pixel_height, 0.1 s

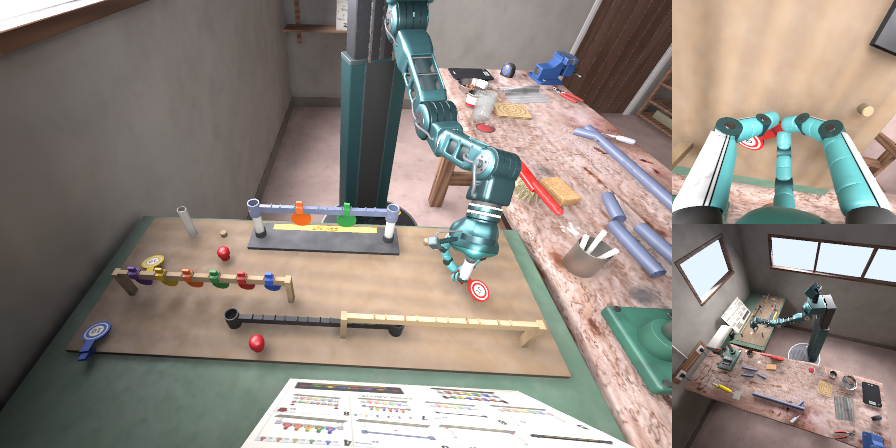R 275 553 409, -2 100 2, 26 -2 96, 7, tips 0 -15 152, 5 3 148, -12 7 152. Base. Camera 612, 0 71 71, 100 -1 0

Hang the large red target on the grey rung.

R454268060500502498493t500507497i501500501m509494495 B500500500
